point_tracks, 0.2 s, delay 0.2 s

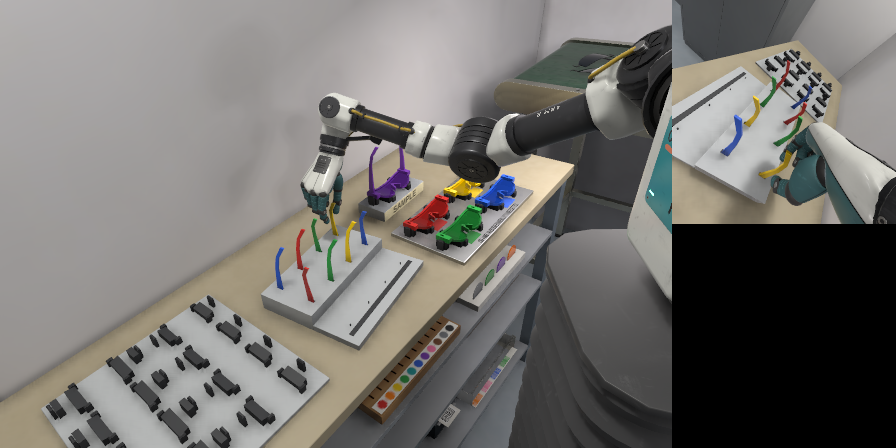R -12 -23 1088, 12 79 61, -55 56 -62, 12, tips 15 27 124, 15 66 125, 6 43 74, -10 40 66, -22 39 59. Base. Camera 697, -9 -82 -56
0: (322.7, 168.0, 1.016)
1: (333.9, 209.0, 1.098)
2: (326.0, 216.8, 1.079)
3: (0.015, 0.027, 0.124)
4: (0.015, 0.066, 0.125)
5: (0.006, 0.043, 0.074)
6: (-0.010, 0.040, 0.066)
7: (-0.022, 0.039, 0.059)
base: (0.000, 0.000, 0.000)

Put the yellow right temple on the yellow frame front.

0: (322.7, 168.0, 1.016)
1: (332.5, 210.3, 1.095)
2: (327.3, 215.4, 1.082)
3: (0.015, 0.035, 0.124)
4: (0.015, 0.057, 0.125)
7: (-0.021, 0.039, 0.059)
base: (0.000, 0.000, 0.001)
